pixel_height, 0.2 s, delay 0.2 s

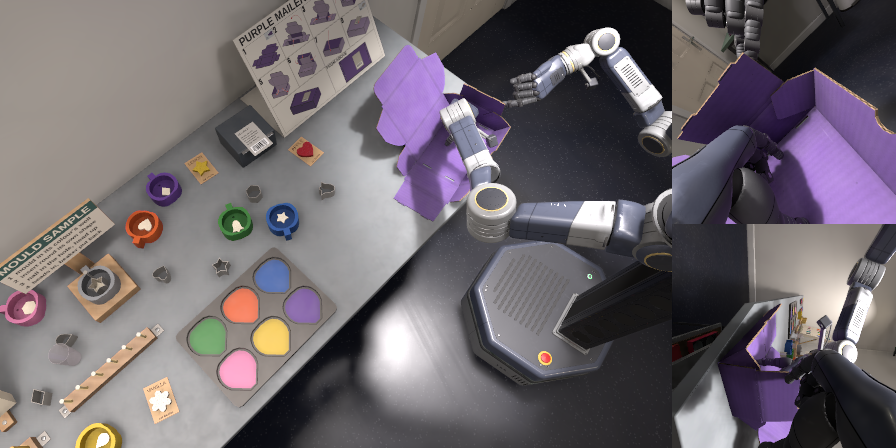R 474 1067 852, -74 61 26, -40 -10 -91, 51, tips 15 2 124, 14 92 125, 6 44 74, -10 40 66, -22 39 60. L 346 1166 795, -11 99 9, -59 0 -81, 50, tips 15 -2 124, 15 -91 125, 6 -43 75, -10 -41 66, -21 -39 60. Base. Camera 1183, 0 92 40, 100 -1 0

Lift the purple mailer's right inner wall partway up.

R510090114500500500501t500500500i500501500m500500500r500500500l500500500 L455133007500500500485t502494501i502500501m500500500r500500500l500500500 B500500500
